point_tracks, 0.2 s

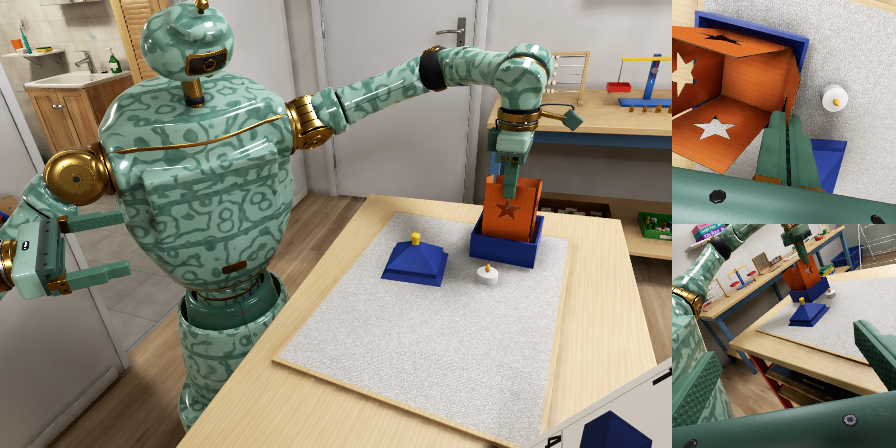R -316 26 641, 91 -21 36, 41 58 -70, 110. L 322 -62 821, 8 87 48, -47 46 -76, 0. Base. Camera 533, -8 -87 -49
0: (19.6, 260.5, 0.597)
1: (113.6, 215.1, 0.686)
2: (119.6, 270.5, 0.595)
10: (516.5, 126.0, 0.763)
11: (507.9, 191.7, 0.813)
12: (509.8, 187.3, 0.829)
base: (0.000, 0.000, 0.000)

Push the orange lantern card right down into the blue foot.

0: (19.8, 260.8, 0.597)
1: (113.9, 215.3, 0.686)
2: (120.0, 270.8, 0.595)
10: (514.9, 139.2, 0.775)
11: (506.5, 203.0, 0.825)
12: (508.3, 198.5, 0.840)
